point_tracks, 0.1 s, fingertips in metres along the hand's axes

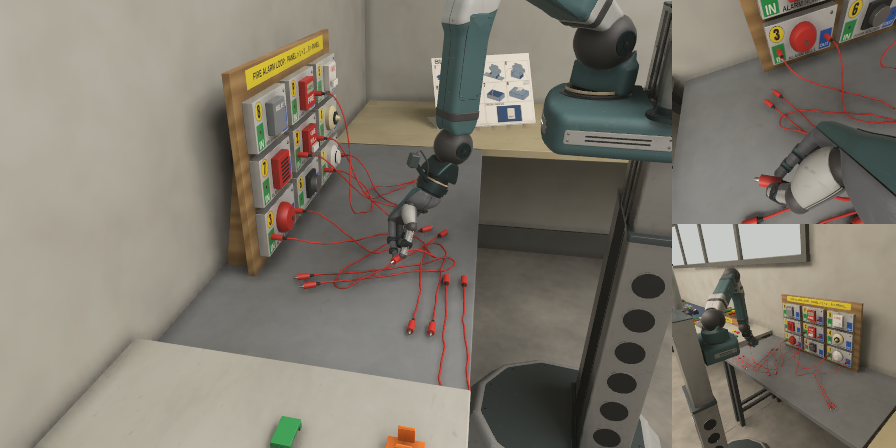R 127 58 1043, -17 92 -35, -50 23 84, 1, tips 15 35 124, 16 58 125, 7 45 63. Base. Camera 1442, -4 -89 -45
0: (405.5, 197.7, 1.085)
1: (401.7, 251.2, 1.034)
2: (395.3, 253.1, 1.052)
3 thumb: (0.015, 0.035, 0.124)
4 index: (0.016, 0.058, 0.125)
5 middle: (0.007, 0.045, 0.063)
base: (0.000, 0.000, 0.000)

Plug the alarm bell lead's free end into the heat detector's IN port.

0: (409.8, 184.4, 1.126)
1: (401.3, 234.7, 1.078)
2: (396.2, 236.5, 1.096)
3 thumb: (0.017, 0.047, 0.120)
4 index: (0.018, 0.046, 0.121)
